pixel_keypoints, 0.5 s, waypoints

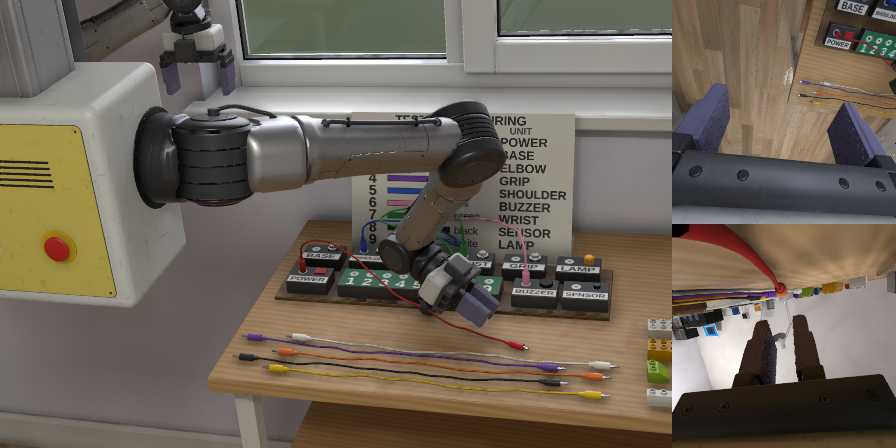R 247 145 1713, 73 61 -31, 62 -41 67, 19. L -237 -242 1809, 9 89 45, 96 4 -28, 94. Base. Camera 974, -9 -89 -45

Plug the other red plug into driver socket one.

R618596490668673490680655490 L354192500 B500500500
